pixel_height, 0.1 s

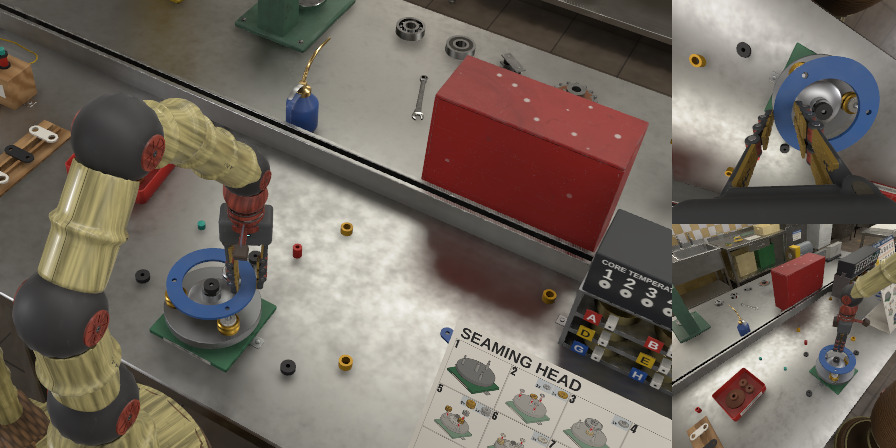R -95 1331 1088, -1 100 0, -100 -1 0, 33. Base. Camera 1467, 4 73 68, 100 -5 0

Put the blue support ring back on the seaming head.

R246277135500499500491 B500500500
